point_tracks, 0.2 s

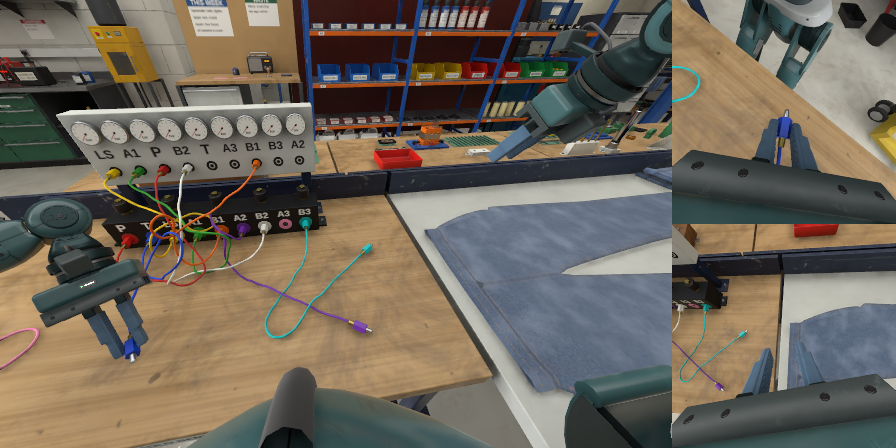R 305 -129 404, -20 35 92, 92 -26 30, 32. L -325 187 352, 42 91 8, -78 40 -48, 18. Base. Camera 456, 0 -77 -63
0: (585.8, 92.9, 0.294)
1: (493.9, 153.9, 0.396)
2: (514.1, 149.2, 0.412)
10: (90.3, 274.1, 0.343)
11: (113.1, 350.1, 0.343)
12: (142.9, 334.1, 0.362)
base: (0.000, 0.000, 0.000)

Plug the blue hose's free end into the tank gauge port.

0: (585.7, 93.0, 0.294)
1: (493.9, 154.0, 0.396)
2: (514.0, 149.3, 0.412)
10: (84.0, 250.3, 0.338)
11: (131.7, 315.3, 0.353)
12: (145.9, 305.8, 0.365)
